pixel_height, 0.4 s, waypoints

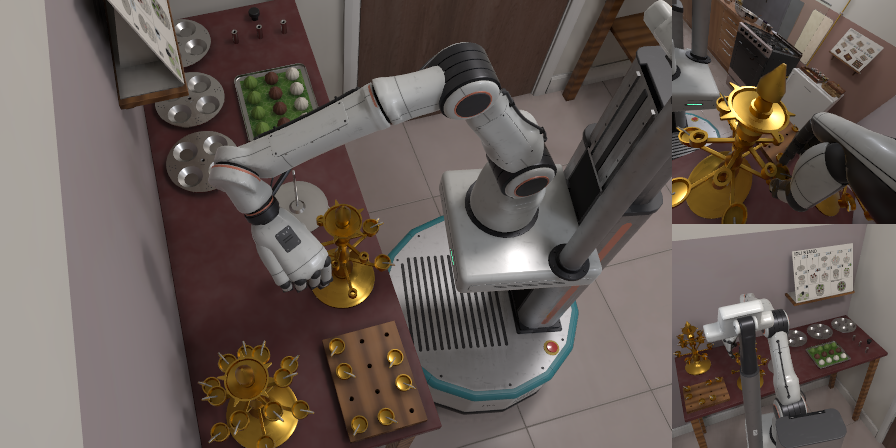R -51 1190 526, 8 100 2, 64 -3 -77, 14, tips 21 42 177, 21 91 178, 10 64 89, -15 61 79, -31 59 72. Base. Camera 1358, 0 88 47, 100 0 0

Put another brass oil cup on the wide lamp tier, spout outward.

R311273164500500499486t500511497i501490497m500500500r500500499l501500500
